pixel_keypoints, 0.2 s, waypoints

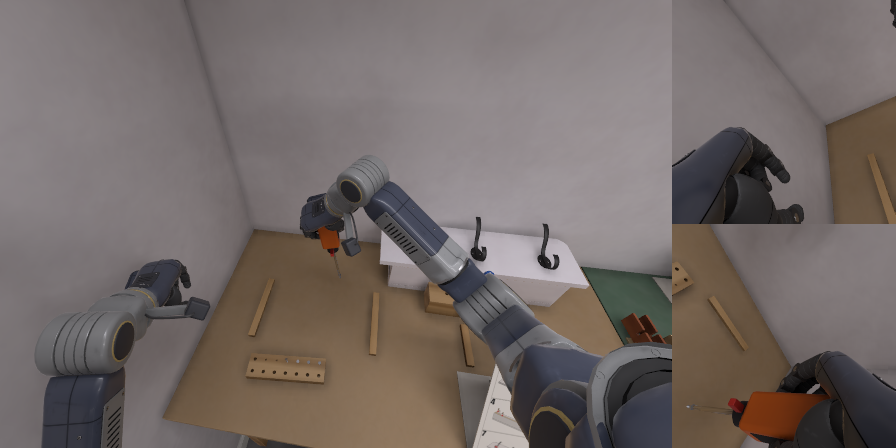R -20 20 677, 22 33 92, -97 7 21, 35, tips 7 19 124, 22 69 125, 5 71 124, -12 64 121, -27 66 109. L -294 135 556, -5 50 87, 20 86 -48, 13, tips 15 -27 124, 15 -67 126, 6 -43 74, -10 -41 66, -22 -39 60. Base. Camera 1707, 0 -70 -71

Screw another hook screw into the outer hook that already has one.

R474484499498510501481512497t508539487i498478492m500486494r500498499l500500500 L319570500349617497350588502t500500500i500500500m500500500r500500500l500500500 B500500500
